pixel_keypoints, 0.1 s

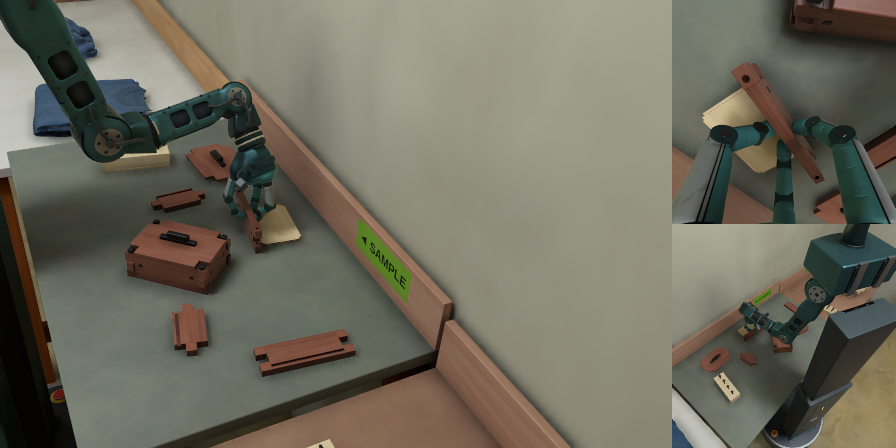R -181 -25 1453, -13 82 55, -76 -44 48, 18, tips 0 -17 151, 17 10 152, -13 8 150. Base. Camera 860, 7 -82 -56

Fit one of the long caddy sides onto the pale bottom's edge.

R418409500423490498406475503t500493502i504502501m492505502 B500500500
